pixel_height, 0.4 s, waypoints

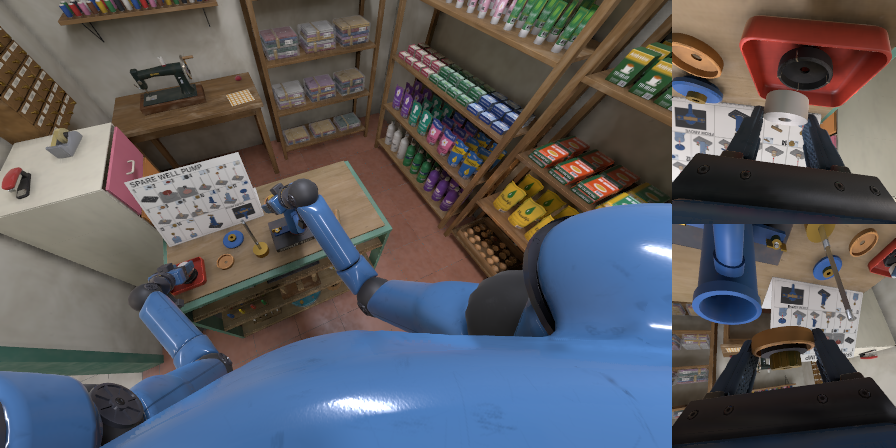R -206 596 461, -55 71 44, -62 0 -78, 67. L -581 806 311, -19 71 67, -96 0 -27, 48. Base. Camera 901, 0 85 53, 100 0 0

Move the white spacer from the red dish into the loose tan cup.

R274200306500500500486 L207256096500521500485 B500500500
